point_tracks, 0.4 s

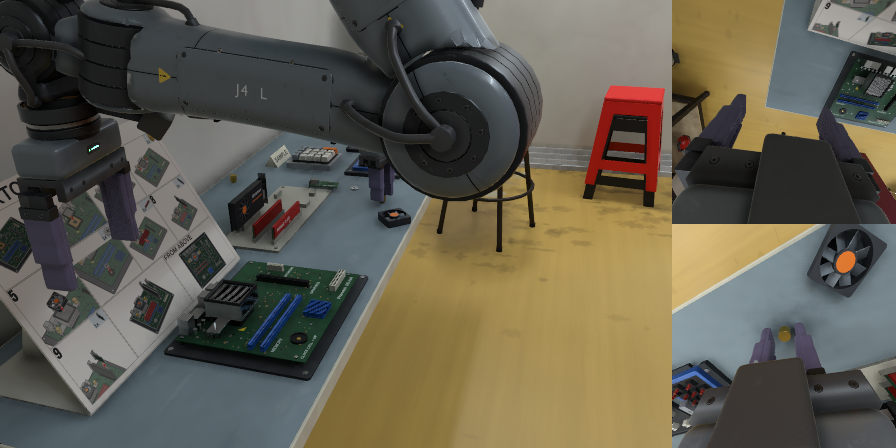R 97 -67 1371, 5 90 43, -56 38 -74, 28. L -238 27 643, 5 90 42, 27 -42 86, 94. Base. Camera 550, -5 -90 -42
0: (379.9, 136.1, 1.320)
1: (386.7, 187.1, 1.389)
2: (375.1, 195.0, 1.353)
10: (65.8, 132.6, 0.592)
11: (125.0, 225.5, 0.692)
12: (55.6, 278.6, 0.593)
base: (0.000, 0.000, 0.000)

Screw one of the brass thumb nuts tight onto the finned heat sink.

0: (380.0, 137.9, 1.321)
1: (386.9, 188.8, 1.390)
2: (375.3, 196.7, 1.354)
